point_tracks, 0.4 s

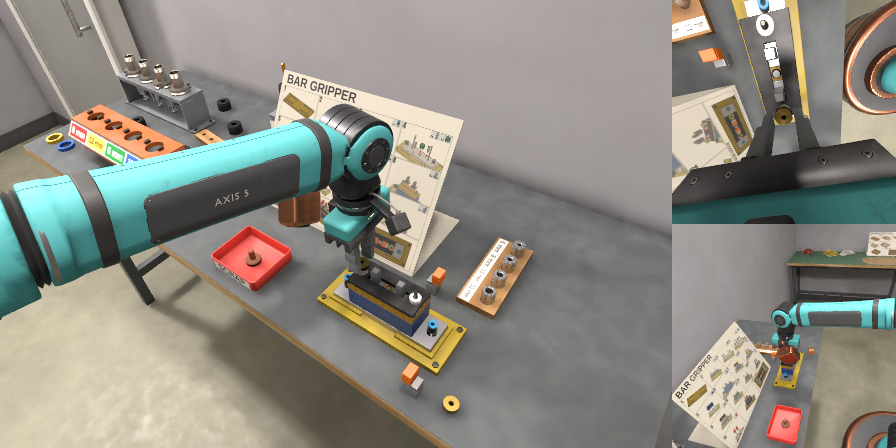R 41 57 735, 9 73 68, -60 58 -55, 28. Camera 666, -9 -73 -68
0: (356.2, 201.9, 0.654)
1: (368.2, 248.3, 0.748)
2: (351.7, 266.5, 0.722)

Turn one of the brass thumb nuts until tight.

0: (356.5, 201.8, 0.653)
1: (364.1, 253.7, 0.740)
2: (356.3, 260.8, 0.730)
